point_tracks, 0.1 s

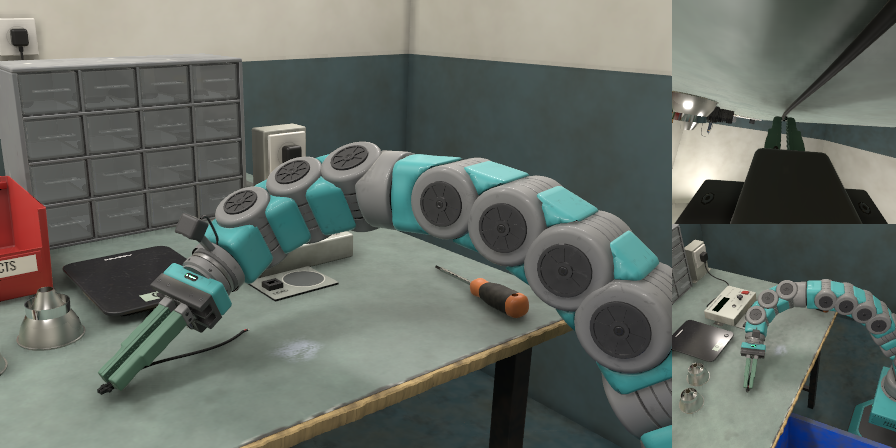R -229 156 732, -55 64 -53, 81 26 -53, 7. Camera 1154, 0 -95 -30
0: (192.0, 292.5, 0.795)
1: (107.9, 367.8, 0.739)
2: (124.3, 377.3, 0.725)

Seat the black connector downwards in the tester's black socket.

0: (203.6, 262.2, 0.782)
1: (120.0, 339.4, 0.739)
2: (132.4, 349.0, 0.730)
